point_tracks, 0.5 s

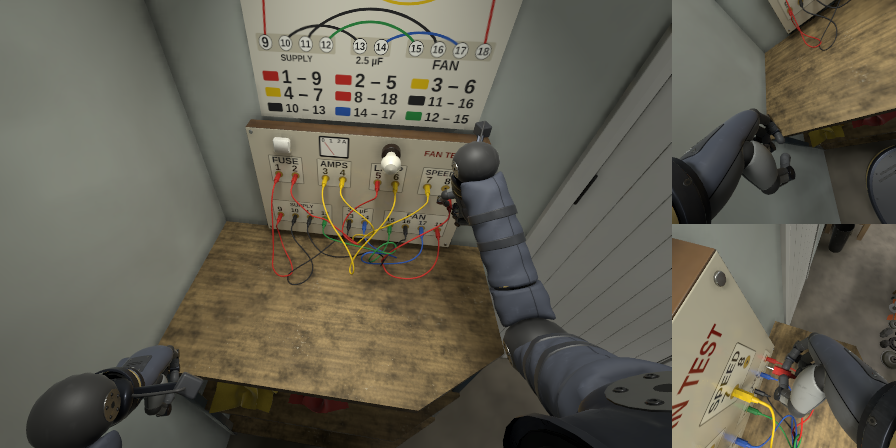R 265 -39 722, -35 18 92, 87 42 25, 1, tips 17 35 106, 19 57 108, 6 46 62, -10 43 56, -22 41 51. L -280 287 515, -1 80 61, 21 59 -78, 7, tips 17 -31 106, 18 -63 108, 6 -43 74, -10 -41 66, -22 -39 59. Base. Head -18 46. Camera 728, 0 -70 -72
0: (485.8, 193.7, 0.611)
1: (441.9, 205.1, 0.719)
2: (448.6, 208.8, 0.724)
3: (0.017, 0.035, 0.106)
4: (0.019, 0.057, 0.108)
5: (0.006, 0.046, 0.062)
6: (-0.010, 0.043, 0.056)
7: (-0.022, 0.041, 0.051)
10: (145.9, 353.0, 0.442)
11: (170.0, 398.4, 0.504)
12: (173.4, 382.4, 0.525)
13: (0.017, -0.031, 0.106)
14: (0.018, -0.063, 0.108)
15: (0.006, -0.043, 0.074)
16: (-0.010, -0.041, 0.066)
17: (-0.022, -0.039, 0.059)
base: (0.000, 0.000, 0.000)
head: (-0.313, 0.799)

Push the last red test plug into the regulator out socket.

0: (481.8, 189.3, 0.625)
1: (439.5, 201.0, 0.733)
2: (445.8, 204.6, 0.738)
3: (0.018, 0.040, 0.104)
4: (0.019, 0.052, 0.105)
5: (0.007, 0.046, 0.062)
10: (146.0, 353.0, 0.442)
11: (170.1, 398.7, 0.504)
12: (173.5, 382.3, 0.525)
16: (-0.010, -0.041, 0.065)
17: (-0.021, -0.039, 0.059)
